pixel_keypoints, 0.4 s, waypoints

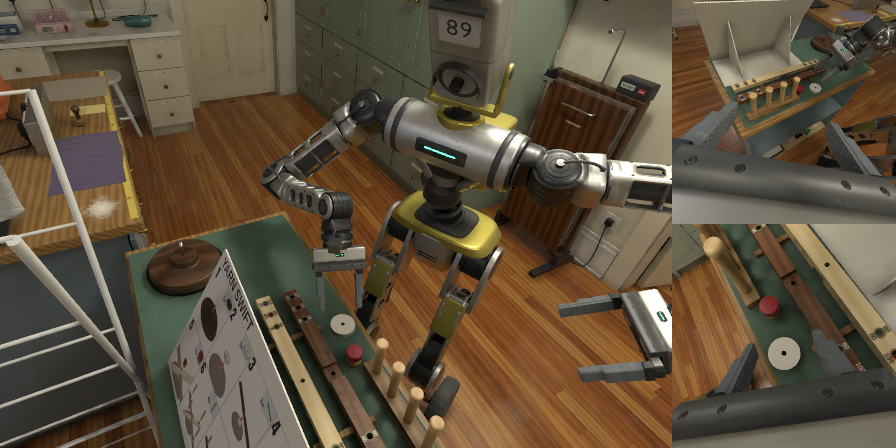R 10 170 882, 5 100 4, -99 6 -16, 69. L 357 171 607, -88 25 40, 21 -55 81, 110. Base. Camera 783, 5 -77 -63

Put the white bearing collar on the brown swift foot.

R505538525526616525487621528 L836652500 B500500500
